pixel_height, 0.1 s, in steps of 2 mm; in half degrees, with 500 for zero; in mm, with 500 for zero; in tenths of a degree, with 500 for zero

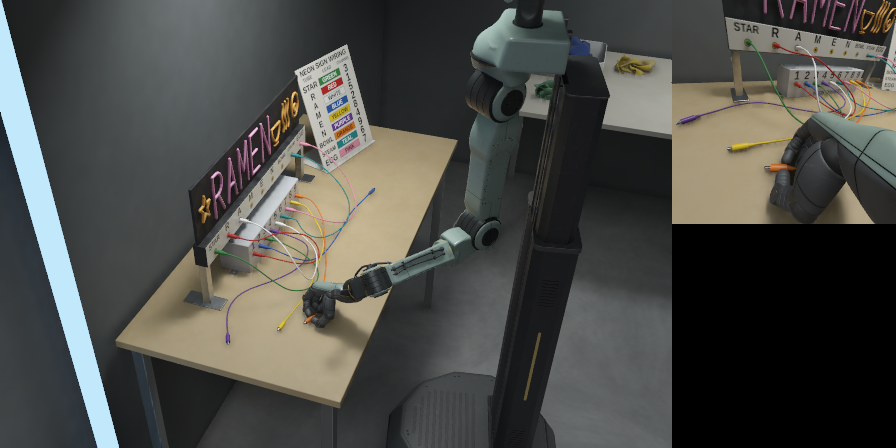R -69 1457 1551, -44 87 -21, -48 -3 88, 2, tips 23 39 127, 25 68 129, 8 52 87, -13 48 77. Base. Camera 2305, 0 59 81, 100 0 0

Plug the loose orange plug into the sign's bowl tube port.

R309319423500500500498t500506498i501494498m500500496r500500496 B500500500
